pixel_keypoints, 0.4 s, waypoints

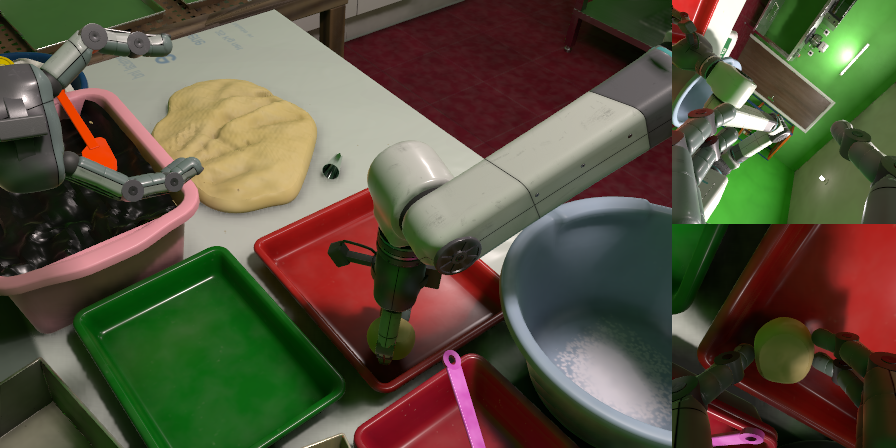R 68 133 840, -4 72 69, 23 -67 71, 48, tips 0 -34 145, 12 32 146, -12 32 146. L -139 -94 558, 82 -23 52, -16 -97 -17, 83, tips 0 50 146, 12 -49 147, -12 -49 147. Camera 1521, 3 -72 -69

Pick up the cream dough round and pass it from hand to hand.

R609456442551596416556559419t500503500i500498500m500497500 L174361500318228499344423500t500500500i500500500m500500500
